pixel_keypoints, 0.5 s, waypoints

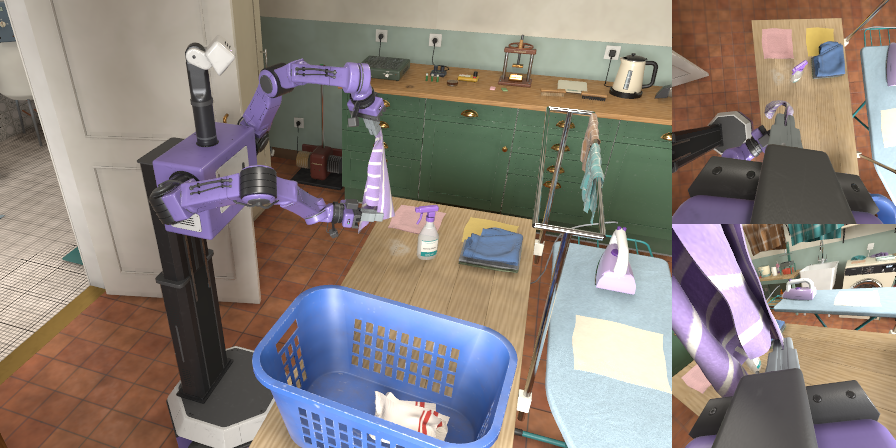R 137 -26 1788, 98 7 21, 15 52 -84, 2. L 115 -281 1664, 29 52 80, 82 30 -49, 2. Base. Camera 2032, -1 -85 -53

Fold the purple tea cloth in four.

R505483500541485498542488502 L527316500540359501535356499 B500500500
